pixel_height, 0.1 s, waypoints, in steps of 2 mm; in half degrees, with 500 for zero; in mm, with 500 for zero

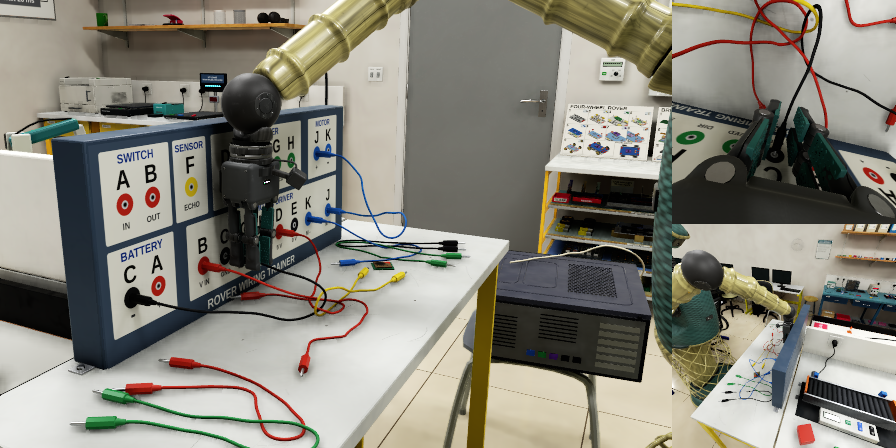R -129 293 928, -2 100 0, -47 -1 -88, 21. Camera 1233, 0 25 97, 100 -1 0

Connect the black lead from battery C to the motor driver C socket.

R250253470500500500496
